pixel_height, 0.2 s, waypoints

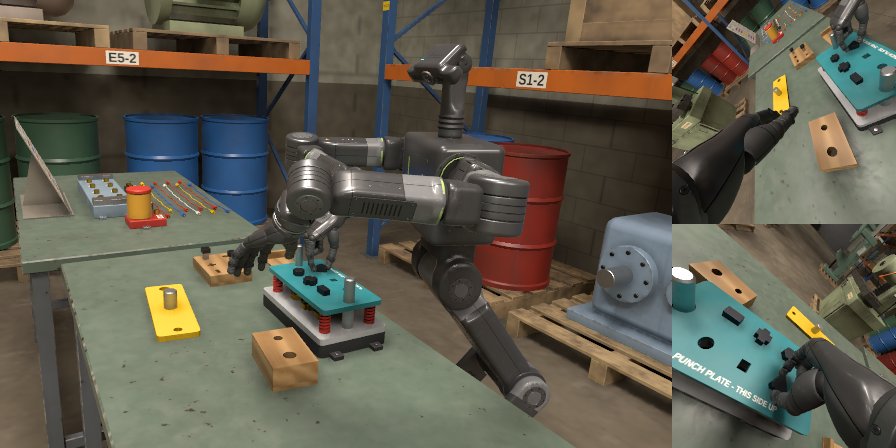R -16 470 1286, 0 100 0, -87 0 -49, 14, tips 16 25 125, 16 63 126, 7 45 62, -10 43 56, -22 42 51. L -86 372 913, 0 100 0, 64 0 -77, 23, tips 69 -88 86, 31 -122 114, 6 -130 121, -20 -123 115, -44 -104 100. Base. Camera 589, 1 27 96, 100 -5 0

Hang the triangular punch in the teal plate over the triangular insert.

R315249159500499499505t500495500i500506500m500500501r500500501l501499501 L275283217499501500499t500500500i500500501r500501500l500500500 B500500499
